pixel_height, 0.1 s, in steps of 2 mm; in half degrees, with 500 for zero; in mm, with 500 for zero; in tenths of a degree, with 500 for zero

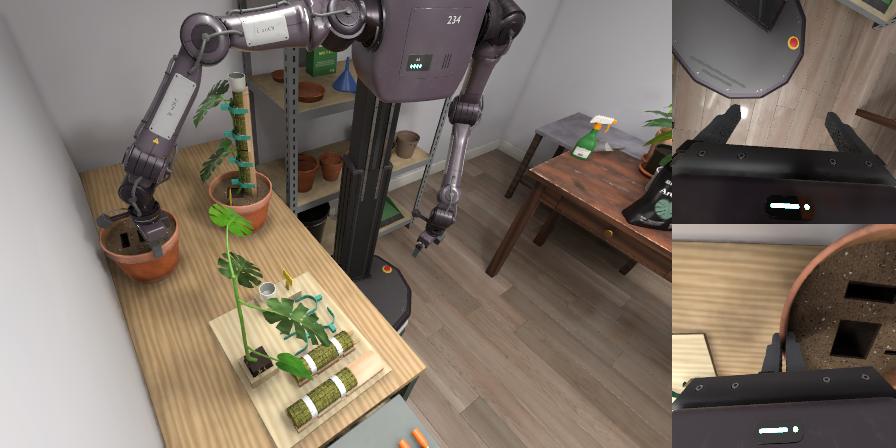R -418 744 656, -4 100 -2, -66 -1 75, 5. L 425 998 985, 0 96 28, 68 -20 70, 110. Base. Camera 1665, 5 68 73, 100 -8 0

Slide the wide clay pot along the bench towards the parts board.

R158259462500502501495 L424244333 B500500500
